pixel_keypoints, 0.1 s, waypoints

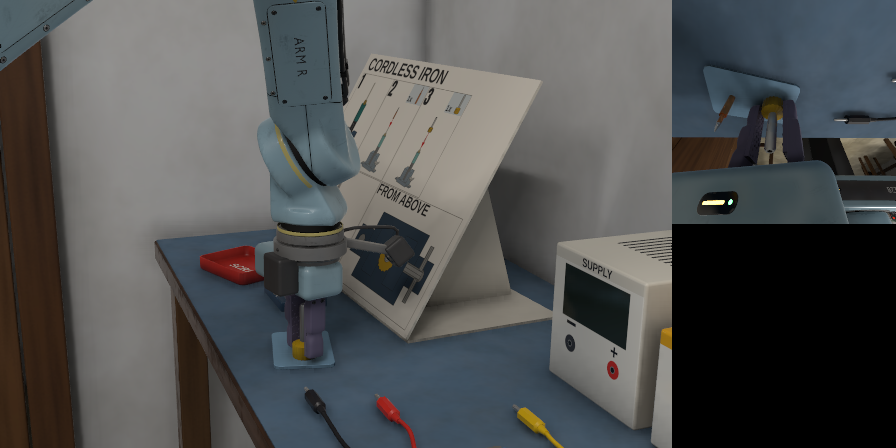R -25 116 878, 0 97 25, 54 21 -81, 23. Camera 359, 0 -97 -26

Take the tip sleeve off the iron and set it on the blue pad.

R473499500461664504487689496
